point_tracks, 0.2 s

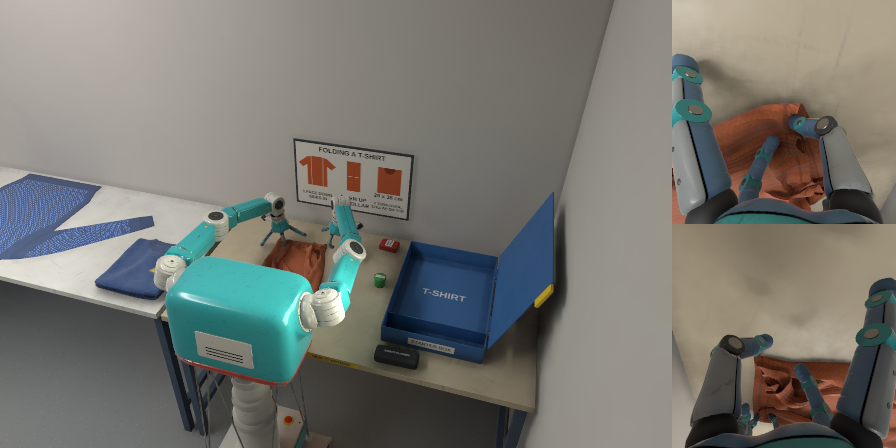R 6 82 2306, -6 75 66, -74 40 -53, 38, tips 0 -25 123, 96 0 108, 0 26 123, -94 0 110. L -228 77 2385, 14 79 60, -19 -57 80, 20, tips 0 16 123, 96 0 108, 0 -17 123, -95 0 110. Base. Camera 1456, -1 -82 -58
0: (338.3, 221.2, 2.226)
1: (341.4, 239.6, 2.321)
2: (331.3, 245.3, 2.290)
3: (0.000, -0.025, 0.123)
4: (0.096, 0.000, 0.108)
5: (0.000, 0.026, 0.123)
6: (-0.094, 0.000, 0.110)
10: (277.6, 218.9, 2.314)
11: (282.6, 237.9, 2.401)
12: (283.6, 243.3, 2.370)
13: (0.000, 0.016, 0.123)
14: (0.096, 0.000, 0.108)
15: (0.000, -0.017, 0.123)
16: (-0.095, 0.000, 0.110)
base: (0.000, 0.000, 0.000)

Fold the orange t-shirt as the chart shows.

0: (338.3, 221.2, 2.227)
1: (341.5, 239.5, 2.321)
2: (331.3, 245.3, 2.291)
4: (0.095, 0.000, 0.109)
6: (-0.097, 0.000, 0.108)
10: (277.6, 219.7, 2.312)
11: (282.7, 239.3, 2.396)
12: (283.5, 243.5, 2.371)
13: (0.000, 0.010, 0.123)
14: (0.096, 0.000, 0.109)
15: (0.000, -0.013, 0.124)
16: (-0.097, 0.000, 0.108)
